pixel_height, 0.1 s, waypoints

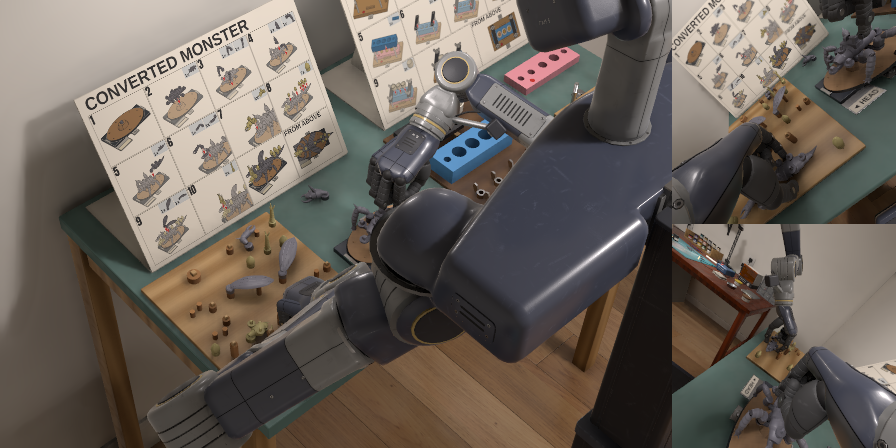R 110 1261 1192, -17 94 -28, -63 -32 -71, 0, tips 21 44 80, 18 46 124, 6 43 74, -10 40 67, -23 38 60. L -10 1322 1010, 1 100 0, 60 -1 -80, 22, tips 15 -21 124, 15 -72 125, 7 -44 75, -10 -40 66, -21 -39 60. Base. Camera 1345, 1 73 68, 100 -1 0

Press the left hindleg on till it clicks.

R399210086501532499500t500501500i499502501m500500500r500500500l500500500 L316330022500500500499t500500500i500500500m500500500r500500500l500500500 B500500500
